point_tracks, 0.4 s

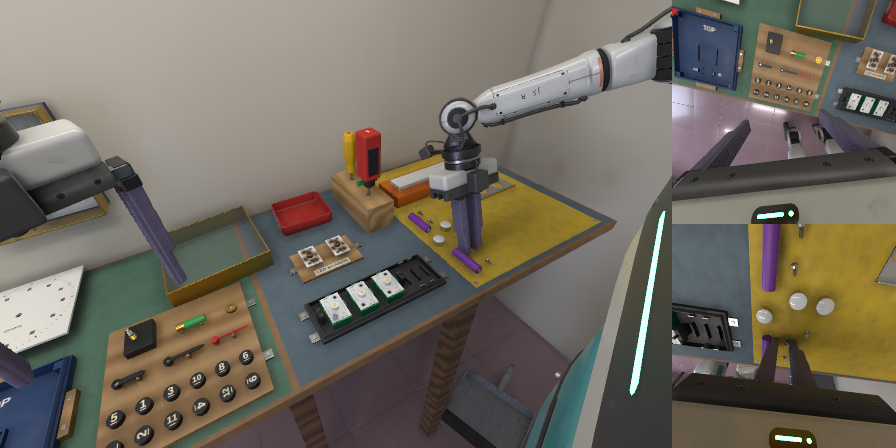R 279 41 638, 23 91 33, 89 -34 30, 20. L -222 86 294, 9 78 62, 66 -51 55, 128. Base. Camera 474, -9 -78 -62
0: (463.6, 188.0, 0.598)
1: (461.7, 246.3, 0.632)
2: (476.2, 239.5, 0.644)
10: (11.5, 212.6, 0.220)
11: (176.9, 267.2, 0.335)
12: (7.9, 372.2, 0.254)
base: (0.000, 0.000, 0.000)

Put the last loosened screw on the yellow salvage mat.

0: (464.3, 184.9, 0.594)
1: (462.3, 243.7, 0.628)
2: (476.9, 237.0, 0.640)
10: (11.1, 212.5, 0.220)
11: (176.6, 267.2, 0.335)
12: (7.5, 372.2, 0.254)
